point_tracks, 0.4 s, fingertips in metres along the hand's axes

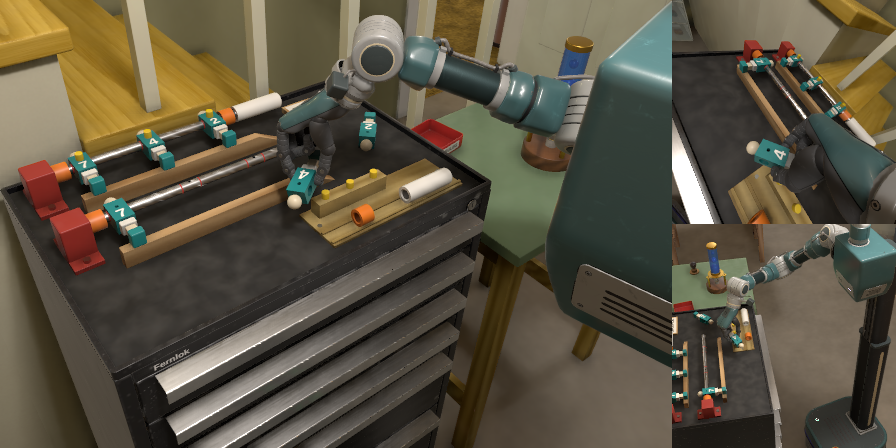R -47 -74 980, 0 89 46, -93 -17 32, 14, tips 15 25 124, 15 64 125, 7 45 63, -10 43 56, -22 42 51. Base. Camera 651, 2 -77 -64
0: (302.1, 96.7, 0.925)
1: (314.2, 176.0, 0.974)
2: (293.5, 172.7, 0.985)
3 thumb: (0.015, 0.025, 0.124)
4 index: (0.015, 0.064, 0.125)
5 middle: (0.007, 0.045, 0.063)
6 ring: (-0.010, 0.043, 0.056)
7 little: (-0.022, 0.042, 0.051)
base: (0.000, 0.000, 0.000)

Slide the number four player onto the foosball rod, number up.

0: (308.7, 91.6, 0.933)
1: (312.4, 168.3, 0.991)
2: (302.1, 164.2, 1.002)
3 thumb: (0.016, 0.042, 0.120)
4 index: (0.017, 0.048, 0.120)
5 middle: (0.007, 0.044, 0.064)
7 little: (-0.021, 0.041, 0.052)
